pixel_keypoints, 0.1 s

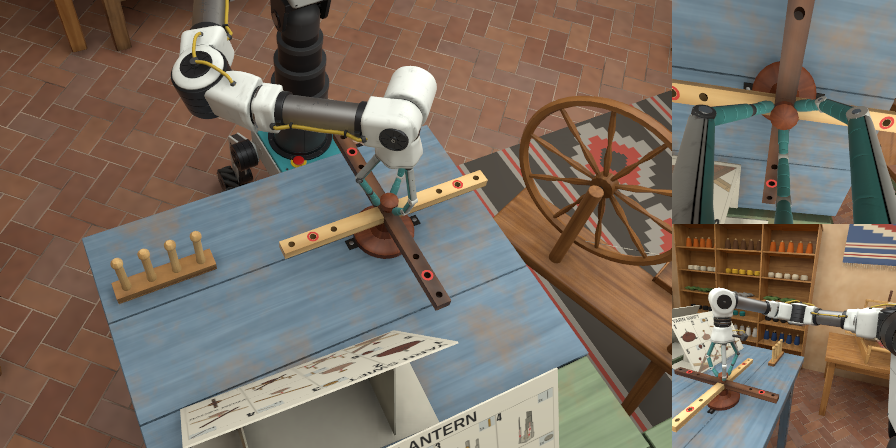R 105 -45 1335, -5 56 83, 100 -2 8, 32, tips 0 -21 198, 19 11 199, -21 11 199. Base. Camera 1187, 5 -56 -83

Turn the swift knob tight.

R560406499537464499566463500t500499500i501501500m499500500 B500500500
